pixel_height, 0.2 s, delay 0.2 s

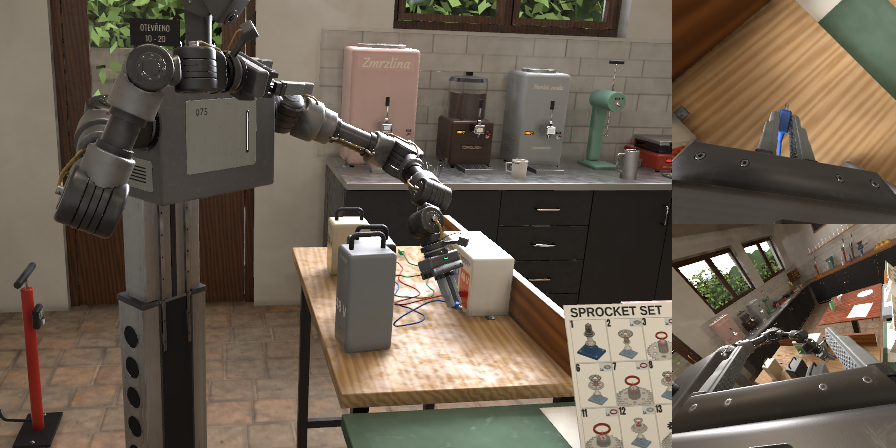R -90 94 1339, 68 7 73, 69 28 -67, 110. L 320 650 1631, 35 86 -36, -74 2 -67, 15. Base. Camera 757, 1 27 96, 100 -4 0

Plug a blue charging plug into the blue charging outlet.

L449283115498467503485 B500500500
